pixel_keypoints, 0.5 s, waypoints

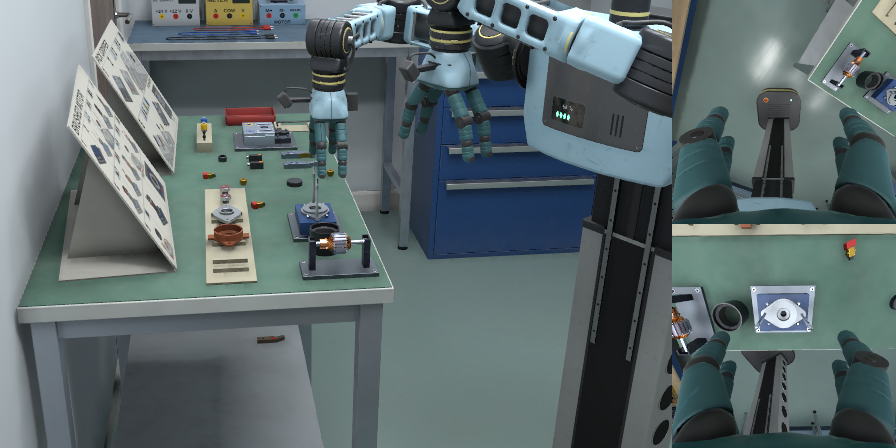R -16 -120 1586, -2 92 40, -14 -40 91, 112, tips 19 -65 132, 19 64 131, -19 65 131, -19 -65 131. L 159 -125 1266, -1 92 40, -63 -32 71, 112, tips 19 66 131, 19 -66 131, -19 -66 131, -19 66 131. Base. Camera 657, 2 -92 -40

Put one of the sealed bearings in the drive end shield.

R477297508479405514472376502t500512500i500490500m500490500r500510500 L612251500576356500639389500 B500500500
